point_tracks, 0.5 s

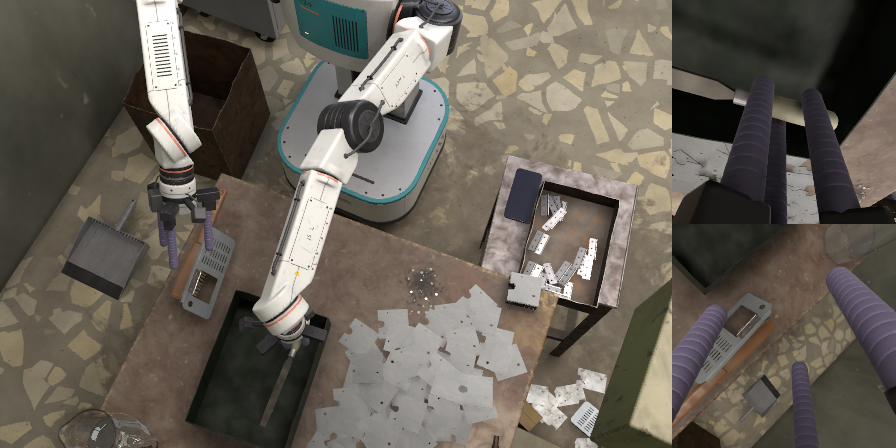R -308 52 1447, -4 88 47, -12 46 -88, 92. L -88 247 1564, 6 38 92, -20 -90 38, 29. Camera 2361, -7 -37 -93
0: (177.4, 194.9, 1.391)
1: (189.5, 235.7, 1.497)
2: (172.4, 263.2, 1.398)
10: (287.7, 323.5, 1.453)
11: (292.5, 326.6, 1.573)
12: (296.5, 348.3, 1.554)

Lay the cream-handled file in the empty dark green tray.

0: (177.4, 194.5, 1.391)
1: (189.5, 235.3, 1.496)
2: (172.4, 262.8, 1.398)
10: (290.7, 328.4, 1.497)
11: (294.4, 328.6, 1.620)
12: (299.4, 355.9, 1.595)
